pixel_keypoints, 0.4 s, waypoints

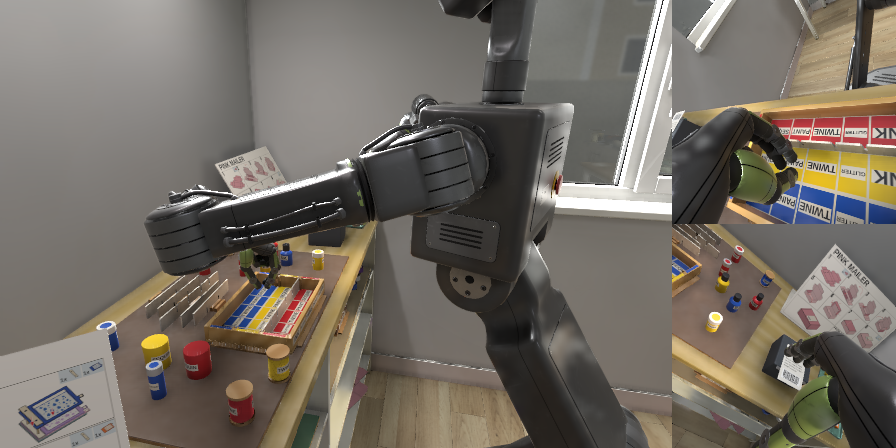R 140 -134 1145, 1 94 33, -97 -7 22, 96, tips 15 -12 123, 21 106 124, 4 106 125, -13 107 122, -28 104 102. L -166 132 879, 4 94 33, -91 17 -37, 3, tips 15 -39 123, 23 -57 125, 6 -57 124, -10 -40 66, -21 -39 59. Base. Camera 1301, 0 -94 -33

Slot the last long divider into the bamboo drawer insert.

R548368500 L401511505403588502412579518t500504501i500500501m500500501r500500501l500500500
